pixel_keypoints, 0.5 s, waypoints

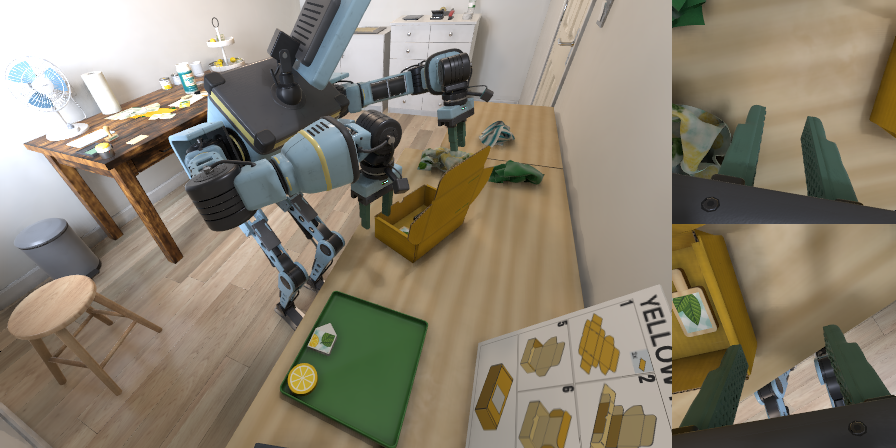R 95 -17 710, 7 76 65, -77 46 -45, 58. L 367 -239 909, 24 85 47, -76 47 -45, 28. Base. Camera 594, -7 -75 -66

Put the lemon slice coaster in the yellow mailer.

R490510279500557328488602283 L618319499 B500500500
